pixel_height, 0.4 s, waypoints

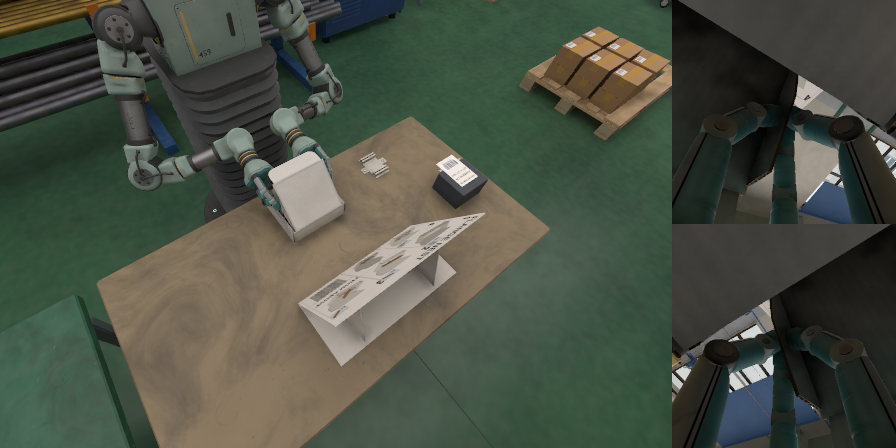R -136 748 518, 57 19 -80, 49 -86 14, 0, tips 0 -7 146, 9 4 146, -5 2 145. L 0 748 619, 60 19 -78, 27 86 42, 0, tips 0 7 146, 9 -5 146, -5 -2 146. Base. Camera 846, 3 85 52, 100 -4 0

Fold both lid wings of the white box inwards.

R277203097500500500500t500504495i490494491m507497493 L325177095501501500533t500474481i468518471m531517469 B500500500
